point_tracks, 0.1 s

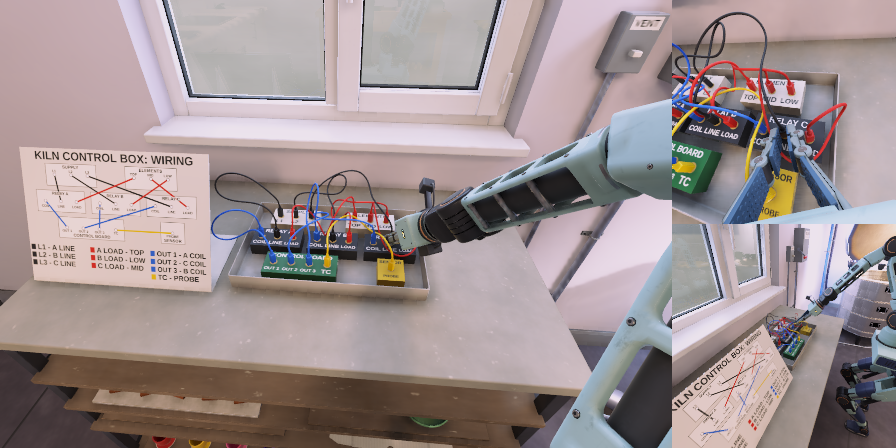R 138 35 779, -23 18 96, 94 -21 26, 11. Base. Camera 588, 0 -77 -63
0: (416.8, 230.0, 0.664)
1: (387.4, 239.4, 0.775)
2: (399.1, 236.5, 0.783)
base: (0.000, 0.000, 0.000)

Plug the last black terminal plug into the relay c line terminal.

0: (416.9, 229.3, 0.662)
1: (389.6, 238.3, 0.775)
2: (397.2, 236.4, 0.780)
